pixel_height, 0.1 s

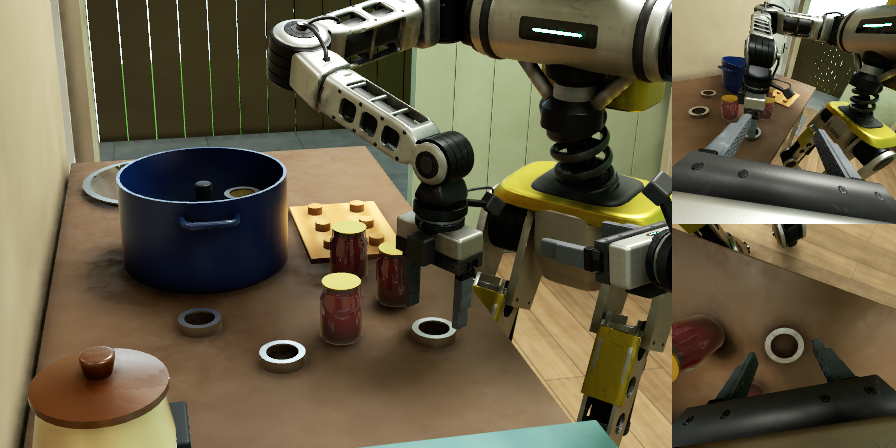R 134 591 1146, 0 100 0, 67 1 -74, 75. L 289 446 1038, -52 18 83, 85 0 53, 88. Base. Camera 637, 0 38 92, 100 0 0

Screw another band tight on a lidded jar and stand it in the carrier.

R434306046500500500500 L580238191501500501500 B500500500
